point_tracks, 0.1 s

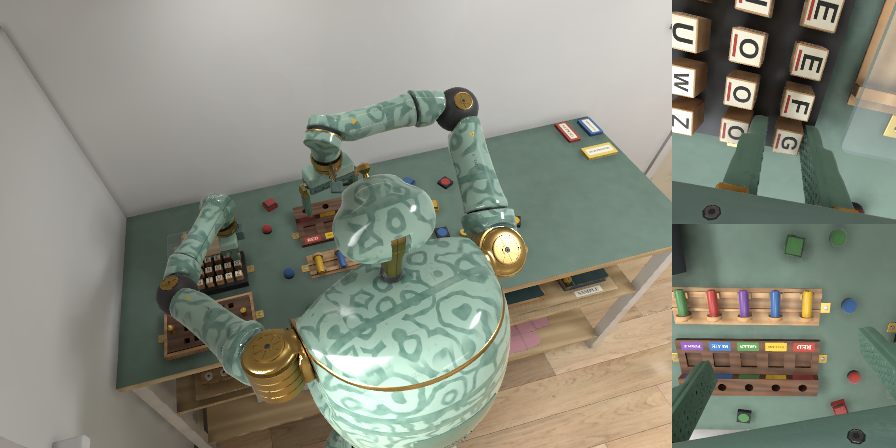R -11 -54 1107, 6 63 77, -88 40 -25, 110. L -299 90 1368, 6 63 77, -24 -74 63, 26. Base. Camera 1140, -6 -63 -77
0: (326.5, 164.3, 1.014)
1: (353.9, 190.5, 1.123)
2: (306.2, 211.1, 1.090)
10: (224.8, 228.1, 1.276)
11: (234.0, 247.2, 1.383)
12: (235.5, 259.3, 1.354)
base: (0.000, 0.000, 0.000)

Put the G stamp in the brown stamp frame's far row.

0: (326.5, 164.4, 1.014)
1: (353.9, 190.5, 1.123)
2: (306.1, 211.2, 1.090)
10: (225.2, 228.0, 1.275)
11: (234.4, 249.2, 1.378)
12: (235.3, 257.4, 1.358)
